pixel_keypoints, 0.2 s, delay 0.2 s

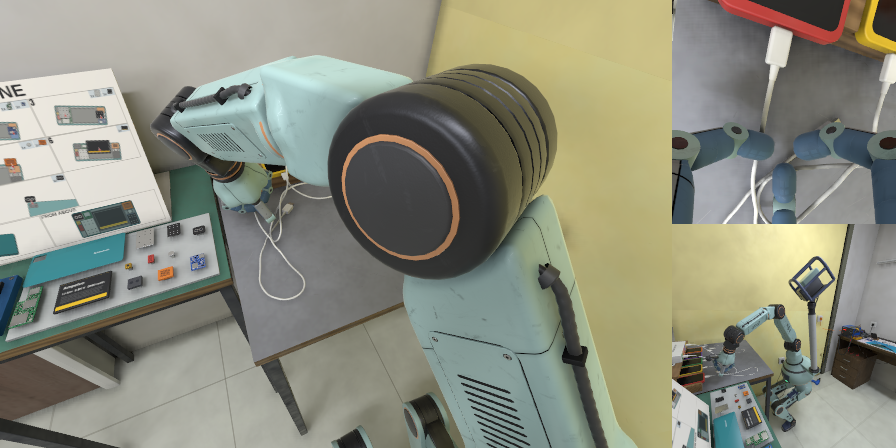R -155 -34 624, 14 38 91, 98 -20 -7, 17, tips 0 -17 133, 14 8 133, -14 9 133. Base. Head -22 47. Camera 466, 0 -68 -73

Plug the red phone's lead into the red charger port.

R415435532428480527447474526i500500500m500500500 B500500500
